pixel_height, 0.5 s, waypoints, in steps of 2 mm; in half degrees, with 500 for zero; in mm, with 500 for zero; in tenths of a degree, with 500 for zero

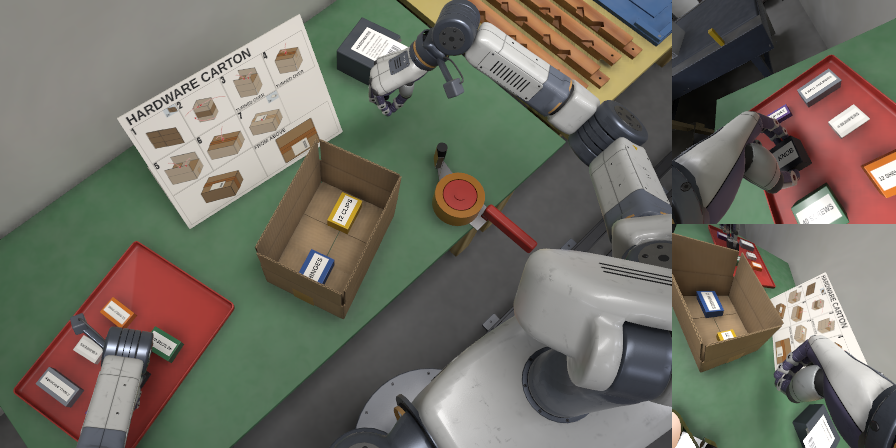R 101 992 649, 4 100 0, -99 4 -11, 0, tips 15 41 124, 22 51 125, 4 50 125, -13 51 122, -28 53 110. L -406 1177 156, 3 96 29, 56 -26 79, 42, tips 15 -17 124, 24 -73 126, 6 -73 125, -10 -40 65, -21 -39 58. Base. Camera 2030, 0 93 38, 100 0 0

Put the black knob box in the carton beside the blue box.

R389107519t501503499i500497499m500500500r500501500l500500500 L141346484500535500484t501483497i499511498m500509498r500500494l501500496 B500500500
